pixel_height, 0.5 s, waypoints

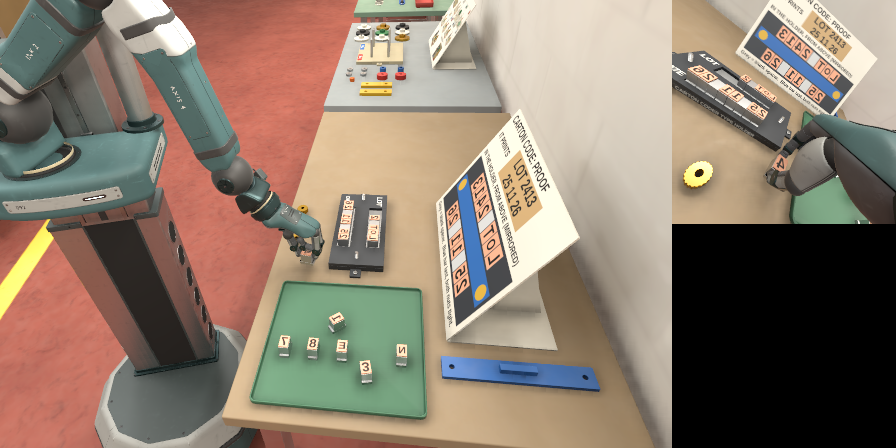R -96 626 670, 3 100 8, 97 0 -26, 9, tips 16 31 125, 15 66 126, 6 44 71. Base. Camera 671, -3 63 77, 100 5 0

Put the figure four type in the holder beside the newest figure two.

R333221082501489500491t500503499i500496499m500500500 B500500500
